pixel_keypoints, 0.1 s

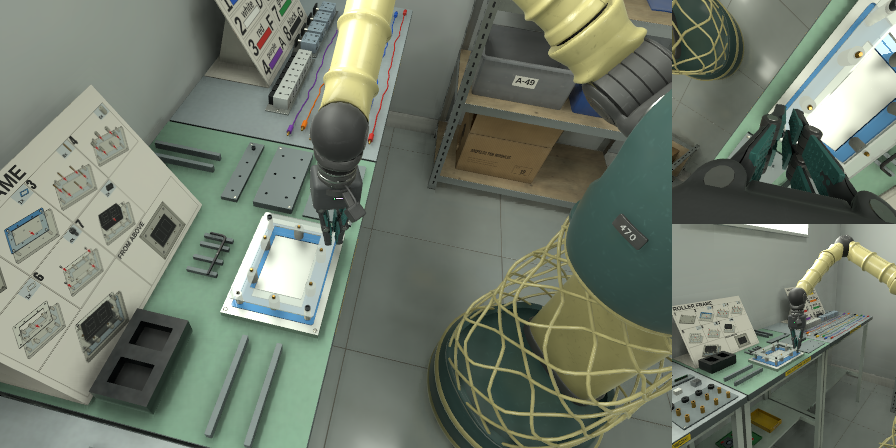R -7 10 817, -5 63 77, -99 9 -14, 8. Base. Camera 1568, 6 -63 -77

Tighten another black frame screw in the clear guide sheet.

R498439499499505498489505501 B500500500
